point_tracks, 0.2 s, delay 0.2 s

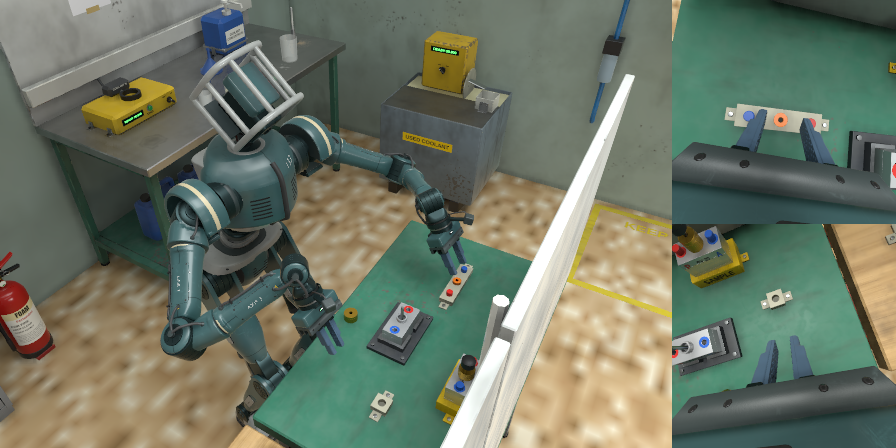R -3 280 1264, 42 86 30, -61 51 -60, 18. L 343 116 1553, 42 86 30, -60 51 -62, 47. Base. Camera 2007, -3 -78 -63
0: (311.4, 302.0, 1.228)
1: (339.0, 339.0, 1.276)
2: (328.7, 349.8, 1.253)
10: (441.0, 227.9, 1.516)
11: (450.8, 270.8, 1.532)
12: (461.7, 257.6, 1.574)
base: (0.000, 0.000, 0.000)

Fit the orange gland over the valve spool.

10: (440.8, 229.6, 1.520)
11: (450.5, 272.4, 1.536)
12: (461.4, 259.1, 1.577)
